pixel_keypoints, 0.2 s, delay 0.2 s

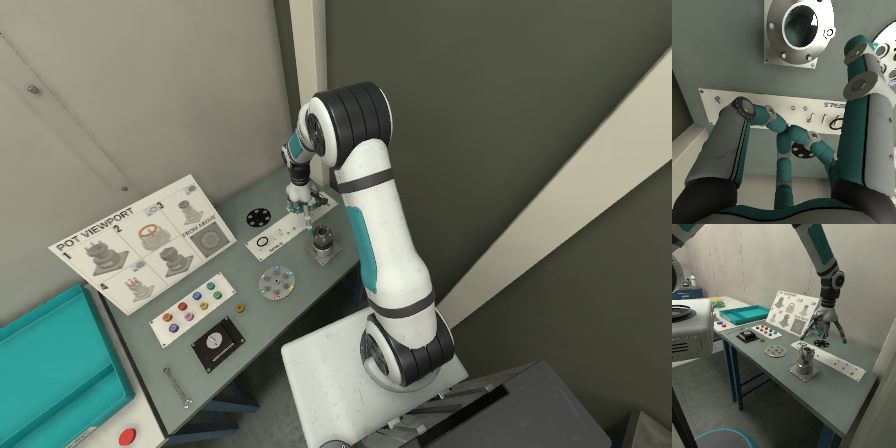R -113 -52 949, 0 59 81, -100 -5 4, 6, tips 0 -10 132, 96 -31 142, 7 9 133, -6 9 133, -97 -32 141. Camera 885, 0 -60 -80

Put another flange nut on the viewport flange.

R480455478484489481480489479t500509493i494502502m493493493r507493493l507502503
